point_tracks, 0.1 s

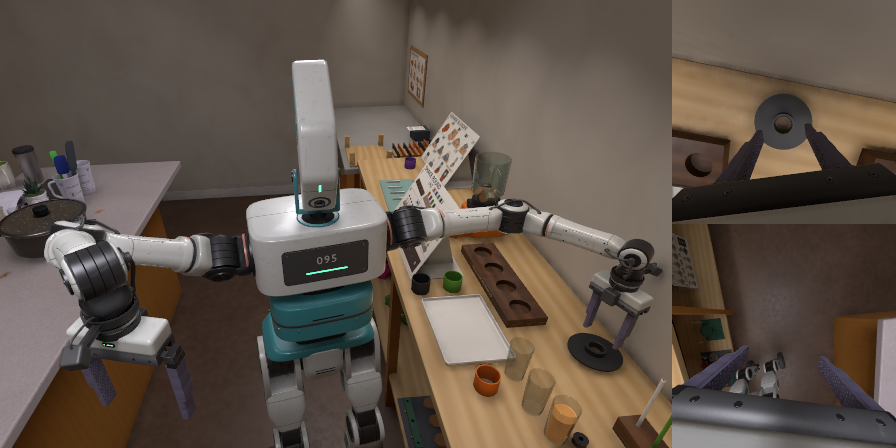R -298 280 657, 2 86 51, -98 -7 16, 128. L 721 294 1126, 2 86 51, 41 46 -79, 76. Base. Camera 932, -2 -86 -51
0: (125.0, 346.9, 0.595)
1: (189.7, 407.5, 0.645)
2: (104.0, 394.0, 0.669)
10: (616.2, 298.0, 1.065)
11: (618.6, 344.3, 1.088)
12: (586.0, 320.5, 1.164)
base: (0.000, 0.000, 0.000)

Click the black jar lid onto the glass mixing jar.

0: (125.0, 347.0, 0.595)
1: (189.6, 407.6, 0.645)
2: (104.0, 394.1, 0.669)
10: (614.0, 303.1, 1.074)
11: (616.3, 348.9, 1.098)
12: (584.2, 325.0, 1.174)
